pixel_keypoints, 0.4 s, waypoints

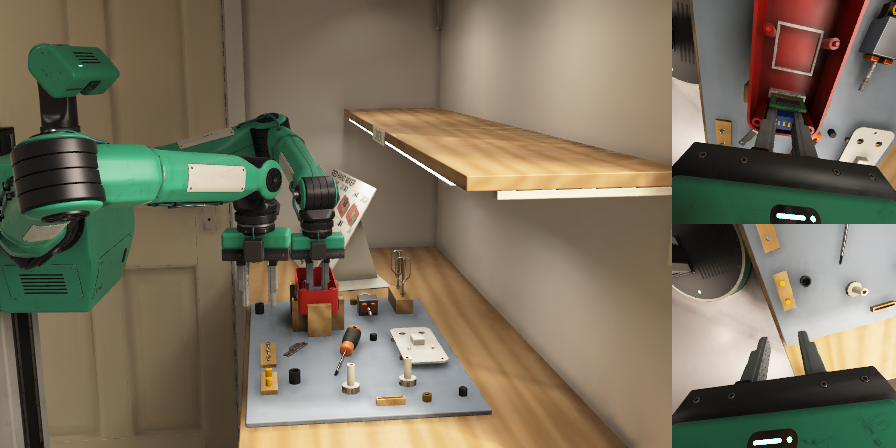R -132 128 1276, 1 98 22, 100 0 -4, 36. L -39 140 1593, 0 98 21, 99 -2 10, 19. Base. Camera 577, -1 -98 -21

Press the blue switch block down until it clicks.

R420508500 L479517499485598499476599500 B500500500
